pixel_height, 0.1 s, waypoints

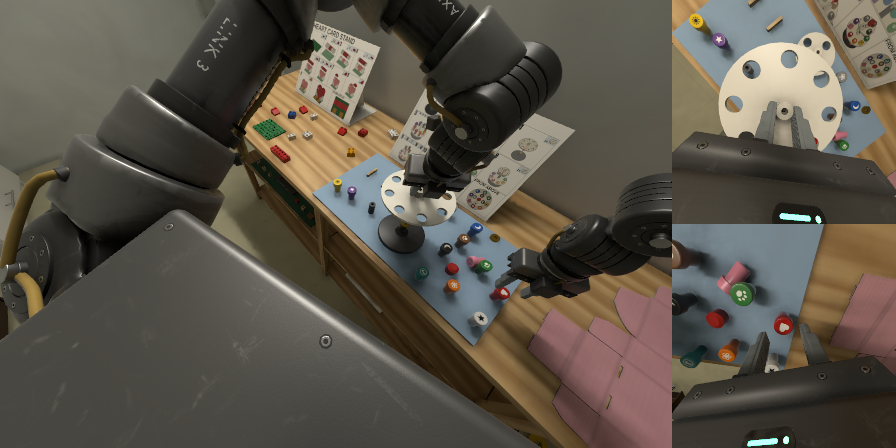R 408 510 165, 0 100 0, 90 0 -43, 44. L 196 390 354, 7 93 37, 98 0 -18, 21. Camera 596, 0 83 56, 100 0 0

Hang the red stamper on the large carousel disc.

R512287087501500500500 L419192202500499501492
